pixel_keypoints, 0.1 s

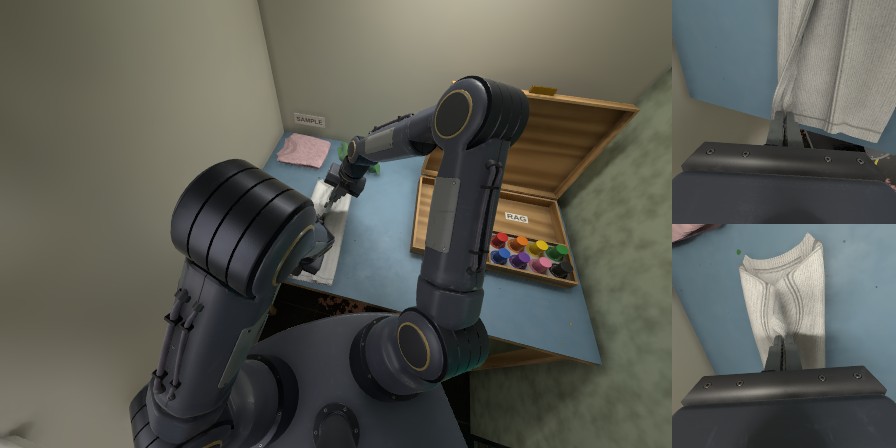R -6 -86 815, -35 43 83, 90 40 17, 4. L -125 123 713, -35 42 83, 90 40 18, 3. Base. Head -15 57. Camera 705, 0 -54 -84

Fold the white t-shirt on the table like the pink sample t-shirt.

R517433517499463514502465513 L468545509459566505454563507 B500500500 E501500
